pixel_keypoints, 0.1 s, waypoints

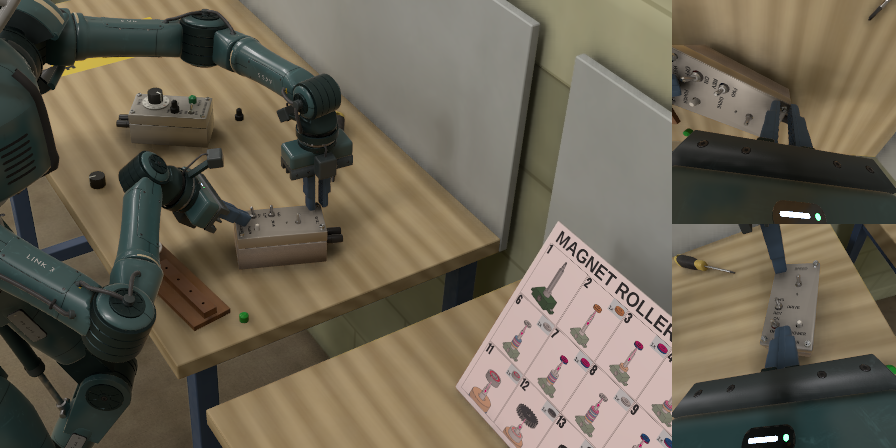R -158 -11 1865, 66 30 69, 46 56 -69, 0. L -33 -40 1907, -1 78 63, 91 -25 33, 13. Base. Camera 1247, 2 -78 -63

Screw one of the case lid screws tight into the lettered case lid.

R352459502402489503407502501 L481378500488461500473467501 B501499500
